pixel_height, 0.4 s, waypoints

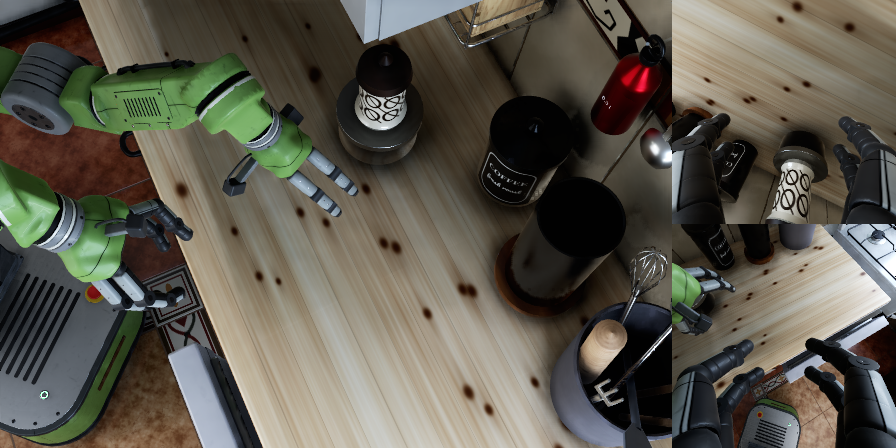R -201 948 314, 56 83 -3, -6 1 -100, 57, tips 18 -41 147, 18 32 147, -18 32 147, -18 -32 147. L -39 1071 495, 36 93 3, -69 24 68, 121, tips 18 69 146, 18 -68 147, -18 -68 147, -18 68 147. Camera 1213, 0 93 36, 100 0 0

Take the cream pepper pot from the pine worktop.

R165268266499500496485t500508500i500498500m500498500r500502500 L306153146517513476501t500500500i500500500m500500500r500500500
